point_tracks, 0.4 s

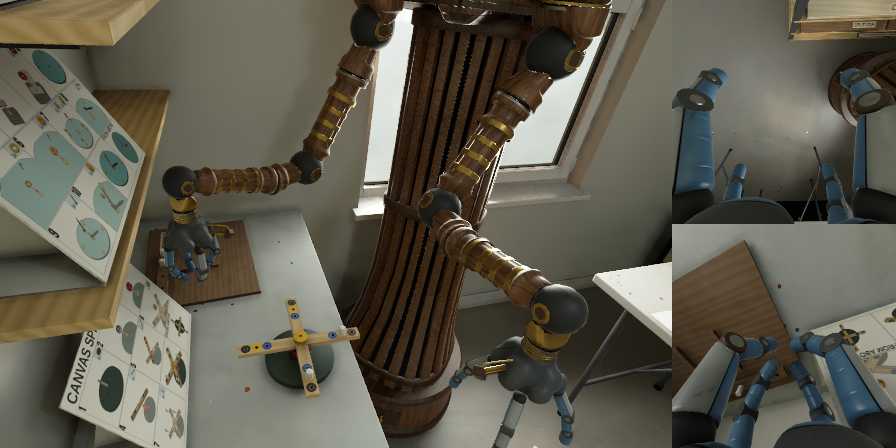R -398 135 1110, -6 84 54, -76 31 -57, 33, tips 0 -26 179, 27 -1 179, 0 27 179, -26 0 179. L 352 377 806, -7 83 55, -85 -33 40, 195, tips 0 110 179, 110 0 179, 0 -110 179, -110 0 179. Base. Camera 869, 7 -83 -55
0: (188.4, 235.9, 1.045)
1: (203.2, 267.2, 1.125)
2: (185.0, 274.4, 1.095)
3: (0.000, -0.026, 0.179)
4: (0.027, -0.001, 0.179)
5: (0.000, 0.027, 0.179)
6: (-0.026, 0.000, 0.179)
10: (525.7, 369.9, 0.740)
11: (455.0, 381.0, 0.849)
12: (563.3, 435.4, 0.763)
13: (0.000, 0.110, 0.179)
14: (0.110, 0.000, 0.179)
15: (0.000, -0.110, 0.179)
16: (-0.110, 0.000, 0.179)
base: (0.000, 0.000, 0.000)

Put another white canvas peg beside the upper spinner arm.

0: (168.3, 221.6, 1.095)
1: (184.0, 252.2, 1.176)
2: (166.1, 258.8, 1.146)
6: (-0.027, 0.000, 0.179)
10: (525.6, 369.7, 0.740)
11: (454.9, 380.8, 0.849)
12: (563.2, 435.2, 0.763)
